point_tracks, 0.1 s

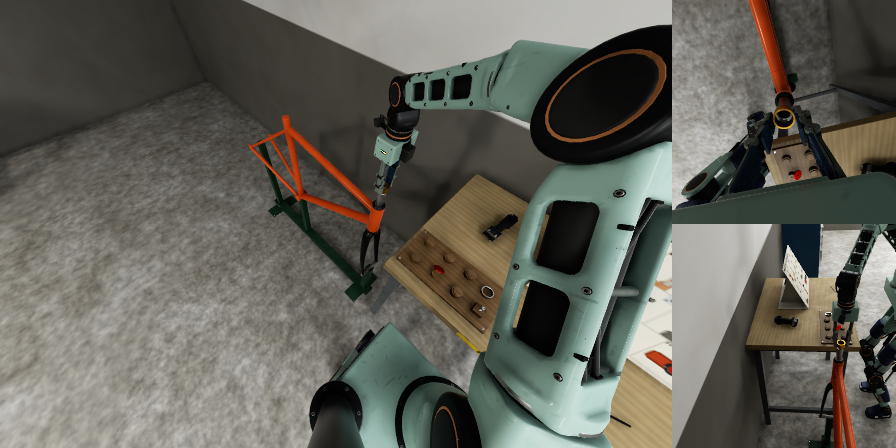R 152 -125 704, -1 53 85, 74 -57 36, 34. Base. Camera 683, 0 -53 -85
0: (391.7, 152.7, 0.603)
1: (377.6, 187.6, 0.695)
2: (388.9, 178.9, 0.714)
base: (0.000, 0.000, 0.000)

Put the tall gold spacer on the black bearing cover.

0: (391.6, 153.4, 0.605)
1: (378.5, 187.3, 0.698)
2: (387.8, 180.1, 0.715)
